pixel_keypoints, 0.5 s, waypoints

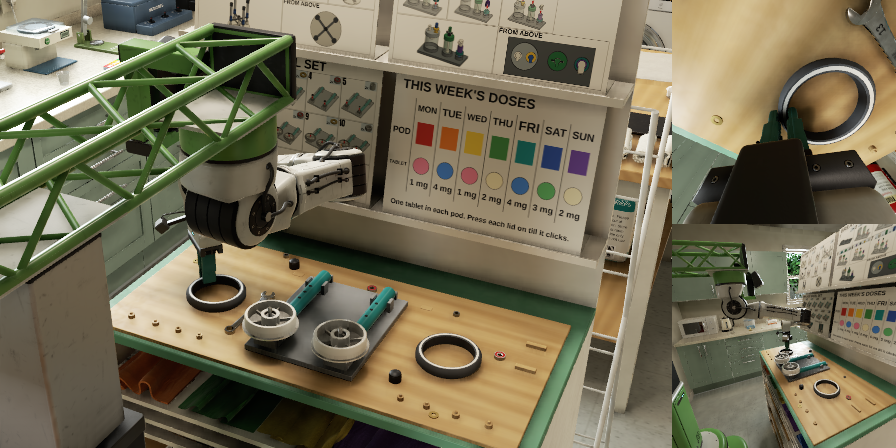R -278 110 1961, -1 88 47, 41 44 -80, 14. Base. Camera 1059, 1 -88 -47

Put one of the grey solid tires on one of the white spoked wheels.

R370477484372548482375554487 B500500500
